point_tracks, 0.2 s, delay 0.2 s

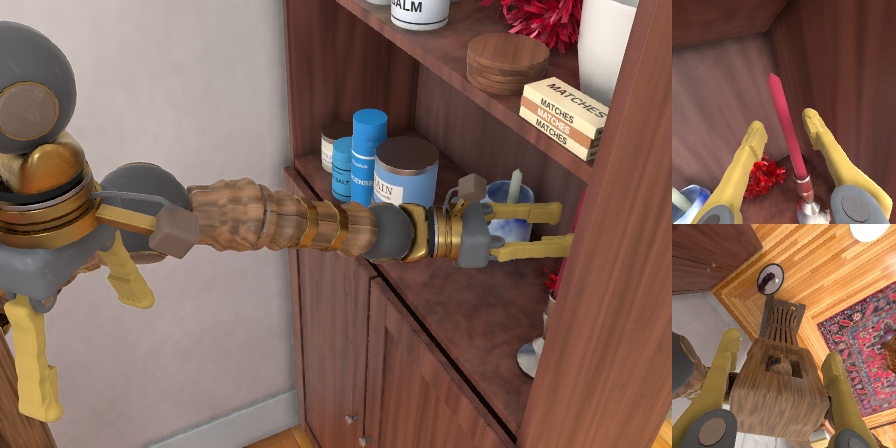R -182 89 505, 0 79 62, -35 58 -74, 100. L 265 6 821, 100 -2 2, 3 62 -79, 46. Camera 1697, 0 -79 -62
0: (48.0, 214.8, 0.431)
1: (135.8, 290.2, 0.550)
2: (35.9, 405.3, 0.461)
10: (455.3, 230.4, 0.819)
11: (562.2, 245.7, 0.795)
12: (546.6, 211.4, 0.847)

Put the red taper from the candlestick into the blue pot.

0: (47.8, 214.9, 0.431)
1: (135.9, 290.1, 0.550)
2: (36.1, 405.4, 0.461)
10: (467.6, 230.3, 0.818)
11: (574.9, 245.5, 0.794)
12: (558.6, 211.2, 0.846)
